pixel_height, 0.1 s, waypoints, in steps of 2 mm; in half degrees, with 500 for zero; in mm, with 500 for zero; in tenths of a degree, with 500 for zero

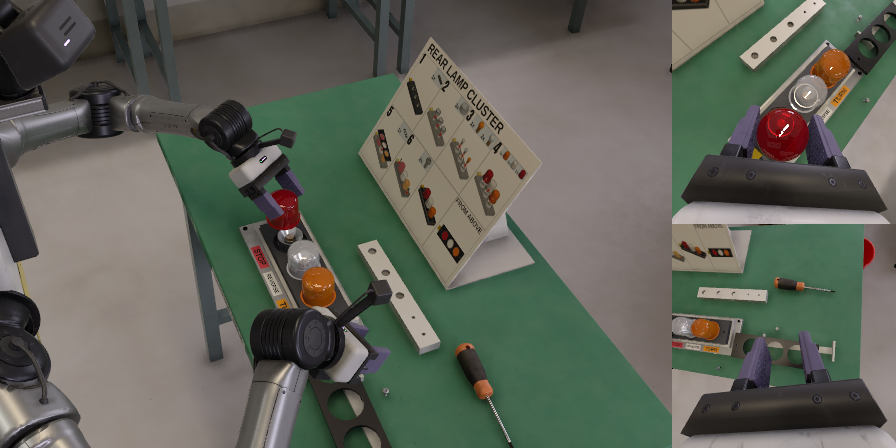R 52 918 686, 57 70 43, 61 0 -80, 36. L -83 1033 1106, 60 70 -39, -54 0 -84, 56. Base. Camera 1979, 1 70 71, 100 -1 0

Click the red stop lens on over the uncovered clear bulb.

R365348530500499500500 L289211466500501500488 B500500500
